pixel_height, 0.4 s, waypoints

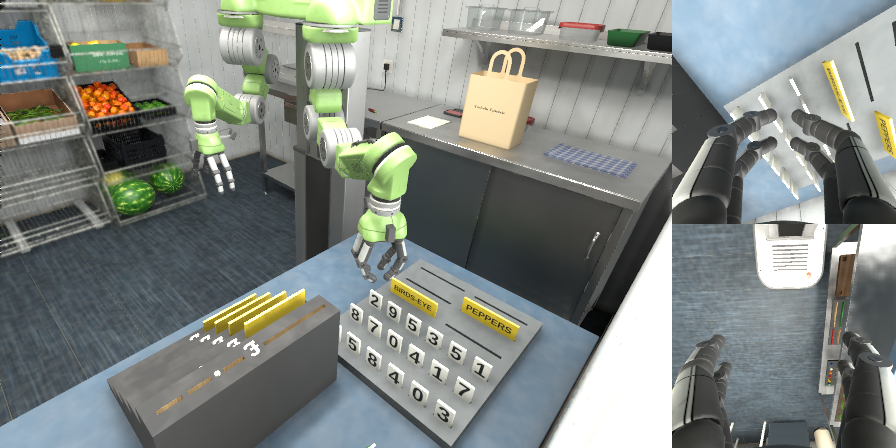R -349 515 1080, 0 100 0, 70 0 -72, 126, tips 18 -74 147, 18 74 147, -18 74 147, -18 -74 147. L 106 517 665, 0 100 0, 97 0 26, 15, tips 18 16 147, 18 -16 147, -18 -15 146, -18 16 146. Base. Camera 678, 2 52 85, 100 -4 0

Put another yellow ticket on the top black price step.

R212179162500500500500 L405275095500441501499t500500500i500500500m500500500r500499500 B500500500
